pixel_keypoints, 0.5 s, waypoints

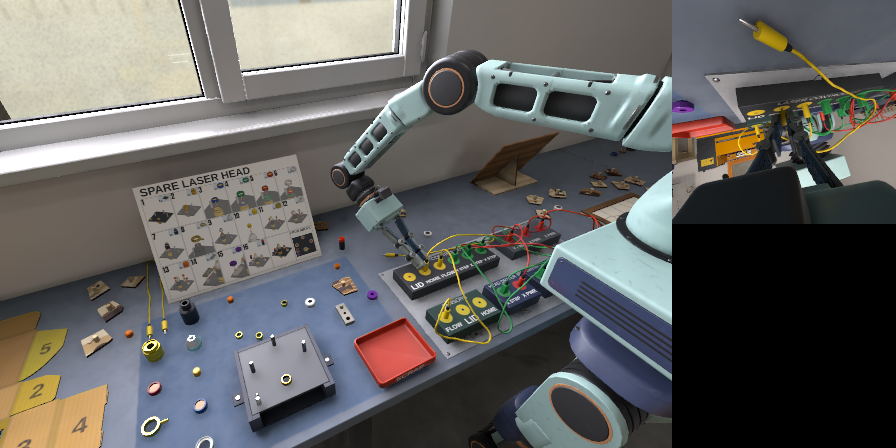R 201 84 796, 61 76 -20, 71 -43 56, 10. Base. Camera 587, -4 -82 -57

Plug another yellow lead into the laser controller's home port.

R550502511580562517584555510 B500500500
